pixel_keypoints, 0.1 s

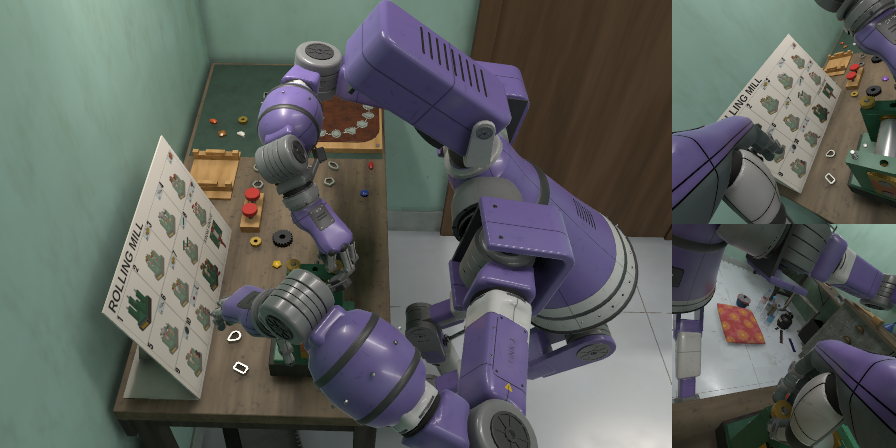R 0 72 1152, 5 70 71, 68 50 -54, 17, tips 17 33 123, 24 63 125, 6 66 125, -10 41 63. L -114 170 955, 1 67 74, 75 49 -45, 96, tips 15 12 123, 21 -106 124, 4 -106 125, -13 -107 122. Base. Camera 1095, -1 -67 -74

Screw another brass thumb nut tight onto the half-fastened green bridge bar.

R496488499495552495503562502t501529488i497485495m499483493r500500498 L416596500 B500500500
